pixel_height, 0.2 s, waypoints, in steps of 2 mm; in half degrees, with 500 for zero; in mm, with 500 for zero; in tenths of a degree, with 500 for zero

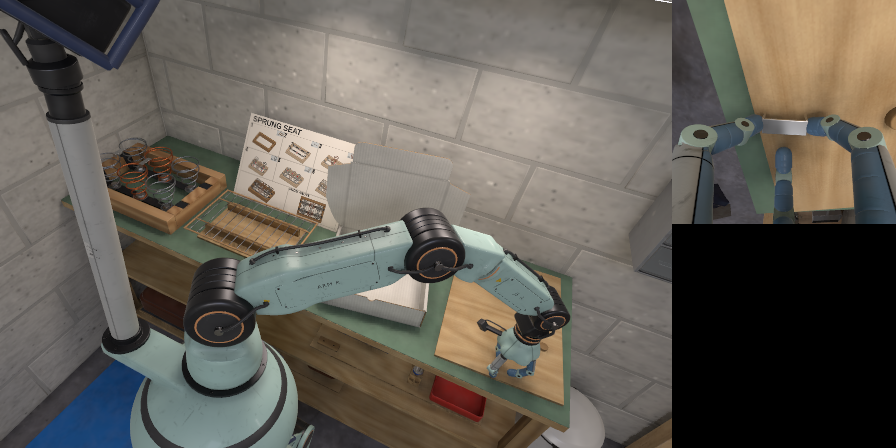R 491 911 497, -1 100 -1, 87 1 49, 39, tips 0 -31 146, 25 18 145, -18 10 143. Base. Camera 1715, 5 67 74, 100 -7 0

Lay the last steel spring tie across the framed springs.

R491351419500499500485t500508498i493490498m500500500 B500500500
